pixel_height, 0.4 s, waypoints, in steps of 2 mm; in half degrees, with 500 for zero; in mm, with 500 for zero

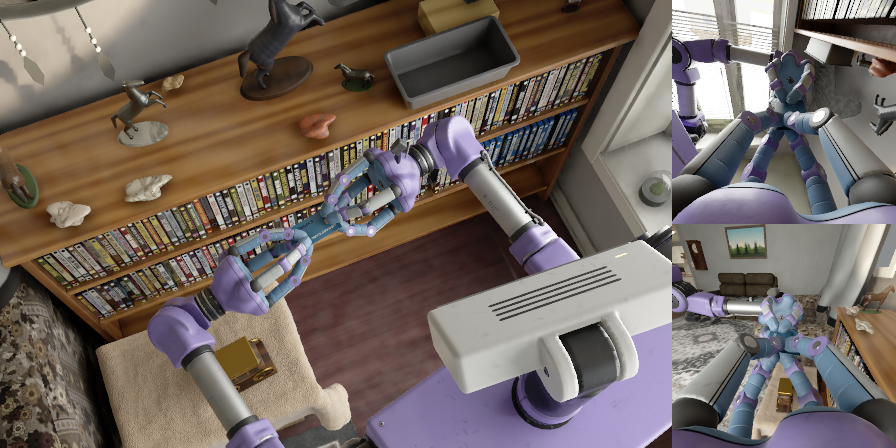R -53 1318 588, -83 0 -56, -40 71 58, 0, tips 0 -9 178, 9 3 178, -8 7 177, -17 -5 171. L -109 1324 537, 83 -13 54, -24 78 57, 0, tips 0 10 177, 9 0 178, -1 -10 178, -10 0 178. Camera 2257, -3 92 40, 100 4 0

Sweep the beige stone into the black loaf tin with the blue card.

R353199472507497501545t500480500i525498501m507528502r472503507 L291233471490494506500t500473479i458499464m502541465r540500465
